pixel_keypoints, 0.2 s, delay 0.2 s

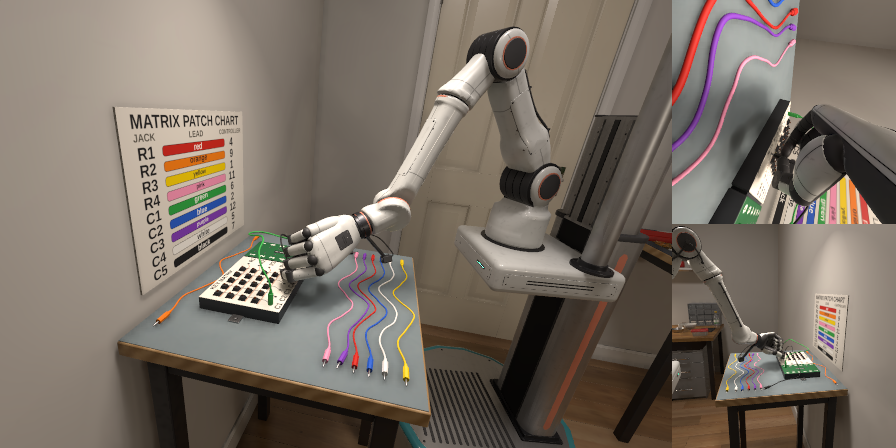R -121 104 730, -86 29 42, -32 33 -89, 0, tips 26 55 154, 26 79 157, 9 65 89, -15 61 79, -31 60 72. Base. Camera 413, 9 -94 -34

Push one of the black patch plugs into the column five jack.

R492552505451568505448574505t504523486i505479487m500500500r500500500l500500499 B500500500
